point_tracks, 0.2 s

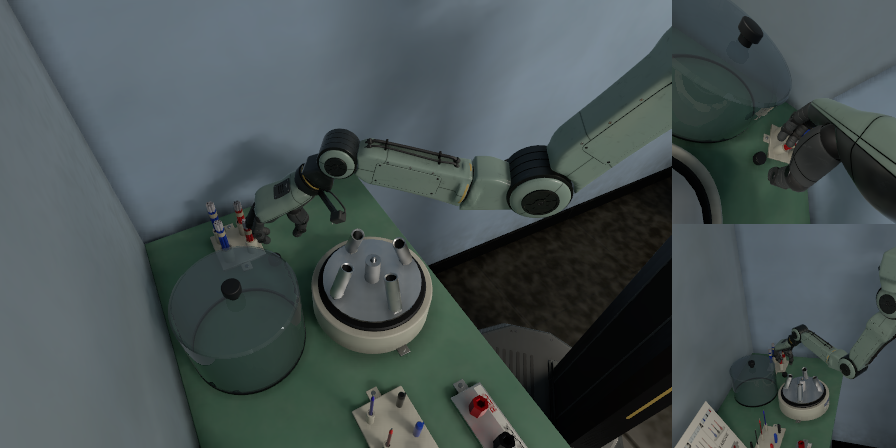R -120 19 959, -2 51 86, -99 9 -8, 48, tips 19 23 149, 31 89 150, 8 90 150, -13 49 80. Base. Camera 1669, -2 -65 -76
0: (275.1, 201.5, 0.855)
1: (295.7, 230.3, 0.961)
2: (264.6, 233.0, 0.956)
3: (0.019, 0.023, 0.149)
4: (0.031, 0.089, 0.150)
5: (0.008, 0.090, 0.150)
6: (-0.013, 0.049, 0.080)
base: (0.000, 0.000, 0.000)

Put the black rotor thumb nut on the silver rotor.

0: (268.1, 211.4, 0.887)
1: (288.1, 237.0, 0.995)
2: (257.9, 240.2, 0.988)
3: (0.020, 0.022, 0.149)
4: (0.030, 0.089, 0.150)
5: (0.008, 0.089, 0.150)
6: (-0.013, 0.048, 0.079)
